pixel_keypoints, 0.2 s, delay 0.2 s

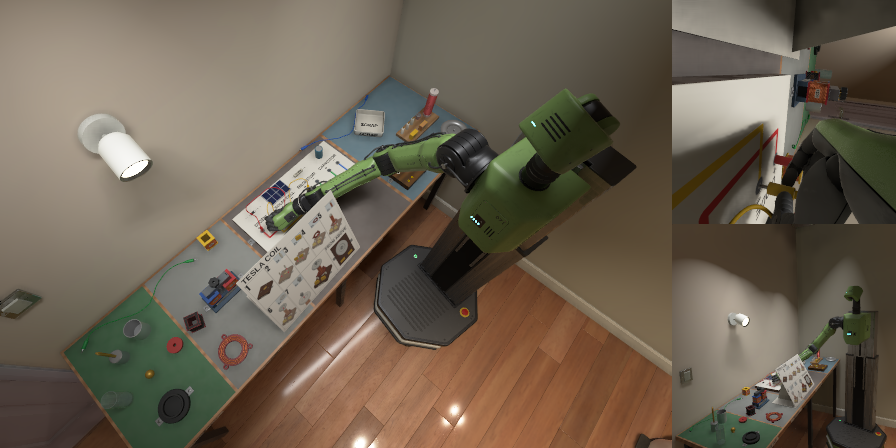R -257 -21 1329, -77 -11 63, -44 81 -39, 0, tips 17 35 106, 19 57 108, 7 45 67, -10 41 60. Base. Camera 1238, 1 -44 -90

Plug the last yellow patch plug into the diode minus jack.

R453493495434483497430494494t500495500i499507500m499499506r500499506 B500500500
